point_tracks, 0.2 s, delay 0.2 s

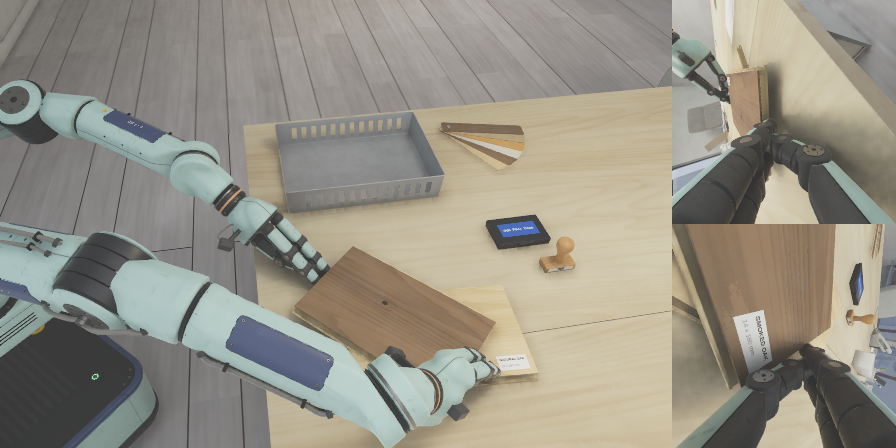R 211 248 826, 56 17 81, 54 -82 -20, 0, tips 0 27 170, 15 30 191, -15 30 191. L -58 87 998, 73 68 9, -47 41 78, 0, tips 0 -19 172, 15 -18 191, -15 -22 191. Camera 777, 1 -71 -70
0: (439.1, 387.2, 0.729)
1: (465.3, 385.3, 0.828)
2: (472.7, 375.7, 0.825)
3: (0.000, 0.027, 0.170)
4: (0.015, 0.030, 0.191)
5: (-0.015, 0.030, 0.191)
10: (257.9, 225.7, 0.988)
11: (302.4, 270.3, 1.006)
12: (306.9, 266.7, 0.990)
13: (0.000, -0.019, 0.172)
14: (0.015, -0.018, 0.191)
15: (-0.015, -0.022, 0.191)

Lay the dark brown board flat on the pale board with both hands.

0: (458.1, 373.9, 0.745)
1: (488.2, 383.4, 0.834)
2: (497.2, 375.2, 0.829)
3: (0.000, 0.050, 0.153)
4: (0.015, 0.017, 0.188)
5: (-0.015, 0.018, 0.189)
10: (261.7, 255.4, 0.940)
11: (314.1, 293.1, 0.968)
12: (319.2, 288.7, 0.954)
13: (0.000, -0.041, 0.153)
14: (0.015, -0.016, 0.190)
15: (-0.015, -0.019, 0.191)
